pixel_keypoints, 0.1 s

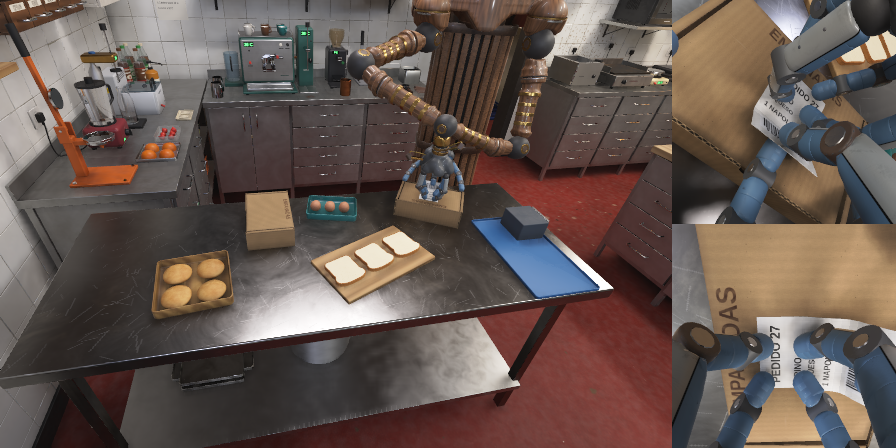R 378 -120 1455, -4 81 59, 89 -24 38, 31, tips 0 -26 178, 25 0 178, 0 25 178, -26 0 178. L 404 -171 1508, -27 92 -30, -15 -34 -93, 0, tips 0 8 179, 115 0 177, 0 -9 179, -115 0 177. Base. Camera 1723, 4 -81 -59

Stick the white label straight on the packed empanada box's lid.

R598416503586458502599453505t500498501i502501502m499503502r498499501 L601400500t500503500i500500500m500500500 B500500500
